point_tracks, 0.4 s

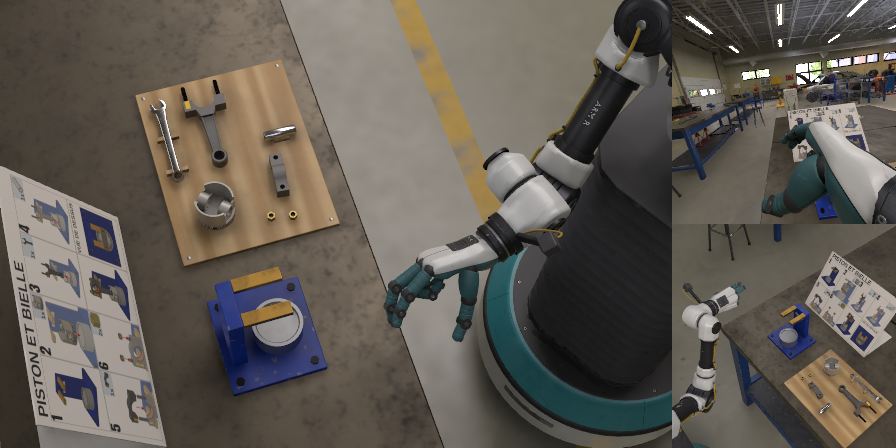R 127 139 1551, -32 93 18, -92 -25 -30, 82, tips 15 -2 124, 24 95 125, 6 96 125, -10 40 66, -21 39 59. Base. Camera 1751, 3 -44 -90
0: (456.1, 243.0, 1.529)
1: (459.5, 331.6, 1.566)
2: (393.6, 314.9, 1.535)
3: (0.015, -0.002, 0.124)
4: (0.024, 0.095, 0.125)
5: (0.006, 0.096, 0.125)
6: (-0.010, 0.040, 0.066)
7: (-0.021, 0.039, 0.059)
base: (0.000, 0.000, 0.000)

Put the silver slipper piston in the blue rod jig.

0: (424.9, 219.1, 1.628)
1: (409.9, 307.7, 1.624)
2: (353.9, 270.1, 1.597)
3: (0.015, -0.001, 0.124)
base: (0.000, 0.000, 0.001)
